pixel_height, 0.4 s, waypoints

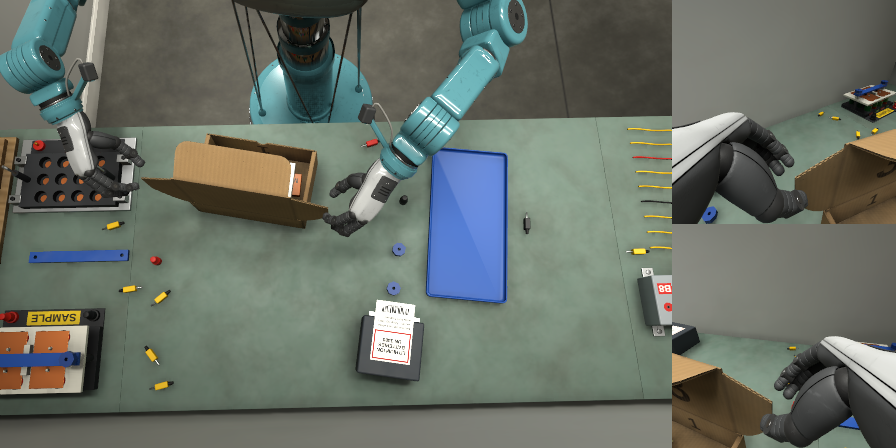R -364 801 295, 61 79 -10, -17 0 -99, 30, tips 15 24 124, 21 69 125, 4 70 125. L -4 800 236, -61 79 10, 16 0 99, 30, tips 15 -24 124, 21 -69 126, 4 -69 125. Base. Camera 1007, 0 97 24, 100 0 0

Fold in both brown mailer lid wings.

R149181182500502500501t500500500i500500500m500500500 L322209181500499500499t499499500i500500500m500500500 B500500500
